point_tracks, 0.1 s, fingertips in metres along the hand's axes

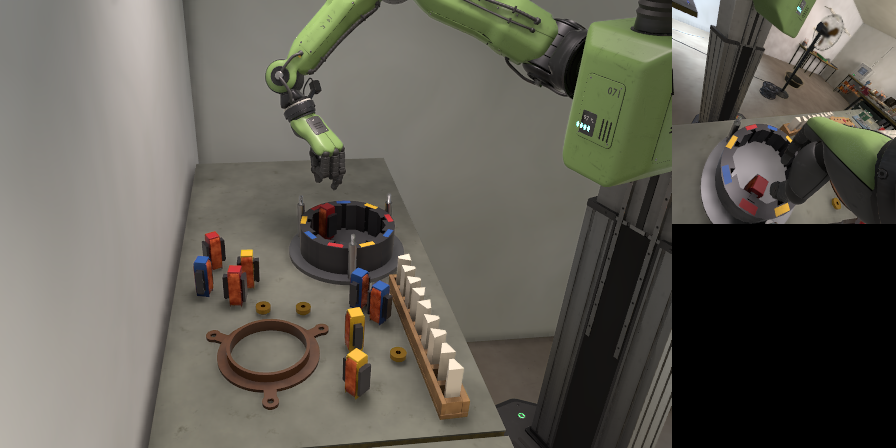R -19 -90 1291, -1 86 51, 70 37 -61, 17, tips 15 24 125, 15 69 125, 7 44 74, -10 40 66. Base. Camera 725, 2 -86 -50
0: (325.7, 124.6, 1.230)
1: (319.4, 176.3, 1.302)
2: (331.8, 182.2, 1.280)
3 thumb: (0.015, 0.024, 0.125)
4 index: (0.015, 0.069, 0.125)
5 middle: (0.007, 0.044, 0.074)
6 ring: (-0.010, 0.040, 0.066)
base: (0.000, 0.000, 0.000)

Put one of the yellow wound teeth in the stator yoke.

0: (325.2, 124.6, 1.228)
1: (319.0, 176.3, 1.301)
2: (331.4, 182.2, 1.278)
4 index: (0.015, 0.068, 0.125)
5 middle: (0.006, 0.044, 0.074)
base: (0.003, 0.000, 0.056)
